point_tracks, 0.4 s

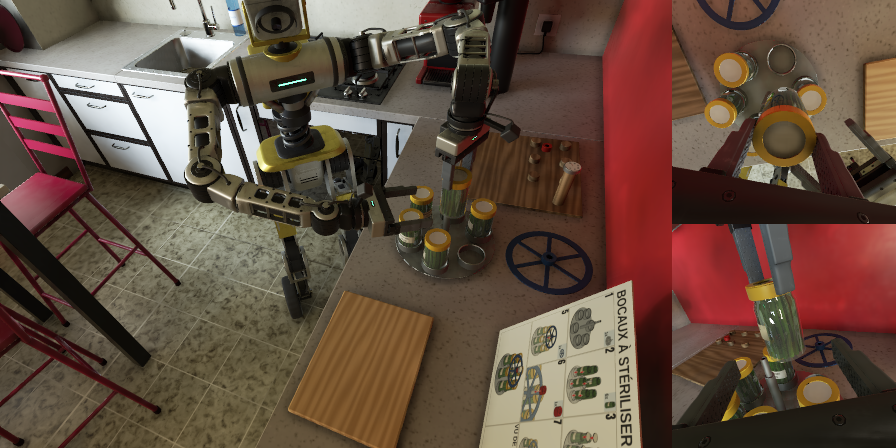R 183 -40 890, 98 -13 13, 18 70 -69, 95. L 256 -102 848, 10 68 73, -73 55 -41, 58. Base. Camera 1725, -10 -68 -73
0: (364.9, 211.7, 0.874)
1: (409.6, 188.3, 0.929)
2: (426.5, 223.3, 0.850)
10: (463.8, 125.9, 0.761)
11: (444.9, 183.9, 0.832)
12: (467.2, 165.3, 0.864)
base: (0.000, 0.000, 0.000)

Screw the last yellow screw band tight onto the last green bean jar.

0: (395.5, 205.0, 0.880)
1: (438.0, 181.9, 0.935)
2: (457.6, 216.1, 0.856)
10: (463.8, 125.1, 0.759)
11: (460.5, 184.1, 0.824)
12: (452.4, 164.3, 0.869)
